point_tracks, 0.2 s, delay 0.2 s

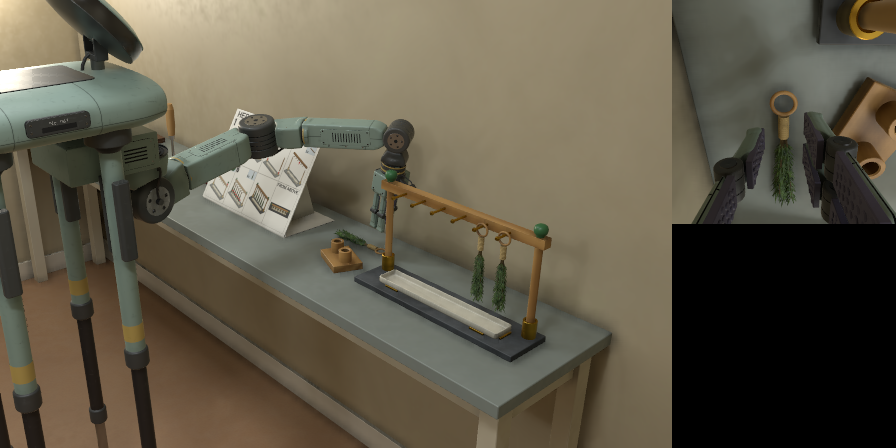R 125 -8 2013, -12 85 51, -75 26 -61, 30. Base. Camera 892, 1 -92 -40
0: (389.8, 179.8, 1.952)
1: (389.3, 217.4, 2.028)
2: (375.8, 222.3, 1.998)
base: (0.000, 0.000, 0.000)

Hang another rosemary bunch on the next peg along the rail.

0: (385.3, 186.2, 1.971)
1: (385.1, 223.2, 2.048)
2: (371.6, 228.3, 2.018)
